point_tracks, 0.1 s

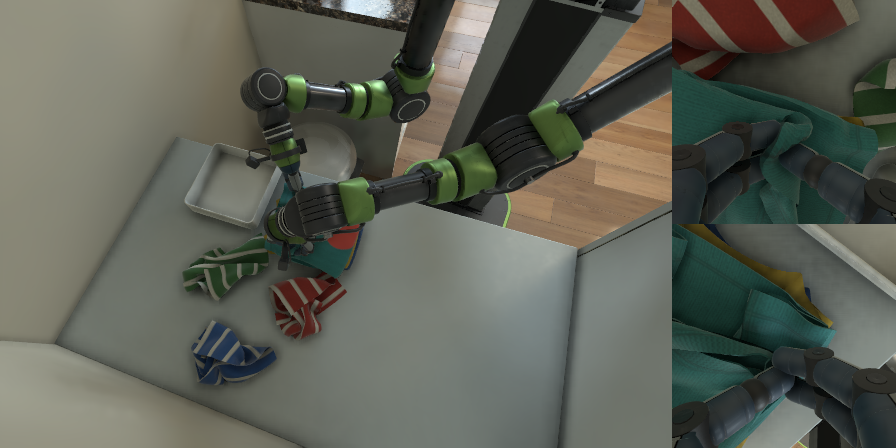R -95 -91 851, 11 53 84, -34 -78 53, 0, tips 0 -2 140, 12 2 143, -12 7 144. L -94 49 791, 0 37 93, -99 -13 5, 0, tips 0 5 140, 12 -9 145, -12 -10 145. Base. Camera 831, -5 -37 -93
0: (283.7, 150.1, 0.750)
1: (296.5, 188.1, 0.846)
2: (294.1, 182.1, 0.856)
3: (0.000, -0.002, 0.140)
4: (0.012, 0.002, 0.143)
5: (-0.012, 0.007, 0.144)
10: (286.1, 225.6, 0.679)
11: (288.5, 244.5, 0.791)
12: (297.3, 245.7, 0.790)
13: (0.000, 0.005, 0.140)
14: (0.012, -0.009, 0.145)
15: (-0.012, -0.010, 0.145)
base: (0.000, 0.000, 0.000)

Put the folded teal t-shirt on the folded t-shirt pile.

0: (280.0, 148.7, 0.755)
1: (293.2, 187.3, 0.849)
2: (291.1, 181.4, 0.860)
3: (0.000, 0.015, 0.130)
4: (0.012, -0.011, 0.136)
5: (-0.012, -0.010, 0.136)
10: (284.3, 225.6, 0.681)
11: (287.7, 244.5, 0.793)
12: (296.5, 245.7, 0.792)
13: (0.000, -0.012, 0.130)
14: (0.012, 0.009, 0.136)
15: (-0.012, 0.009, 0.136)
